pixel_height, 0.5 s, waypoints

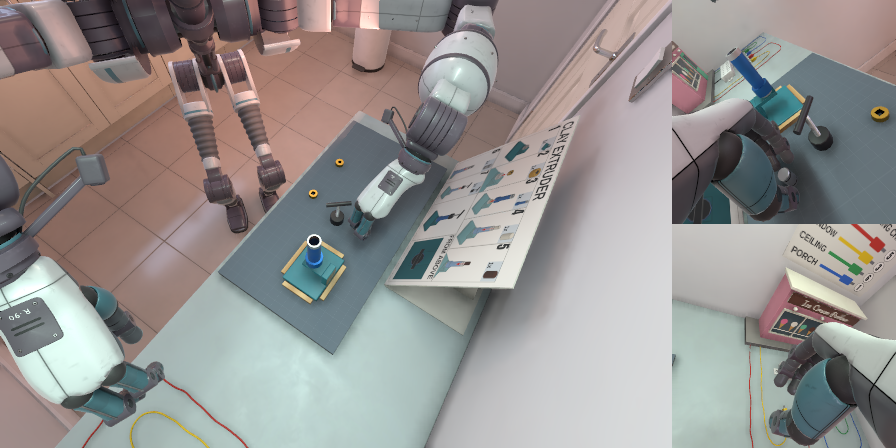R -216 429 42, 0 100 0, 48 0 -88, 32, tips 21 32 153, 34 84 155, 9 85 155. L 118 640 352, 0 100 0, 64 0 77, 31, tips 22 -33 153, 34 -84 155, 9 -84 154. Camera 689, 5 88 47, 100 -6 0

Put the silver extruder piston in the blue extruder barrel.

R134354260500500500501t500500500i500500500m500499500 L369219049499499499489t500495500i500507500m500505500
